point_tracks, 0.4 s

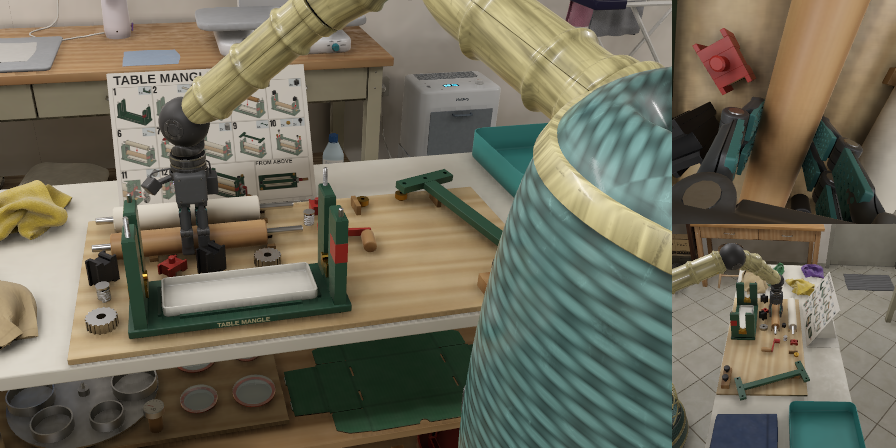R -266 25 1307, -2 87 48, -23 -47 85, 49. Base. Camera 706, 2 -87 -49
0: (188.9, 178.9, 1.249)
1: (195.5, 245.4, 1.278)
2: (193.3, 227.6, 1.336)
base: (0.000, 0.000, 0.000)

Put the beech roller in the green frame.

0: (190.1, 151.7, 1.208)
1: (196.7, 220.0, 1.241)
2: (194.6, 204.7, 1.292)
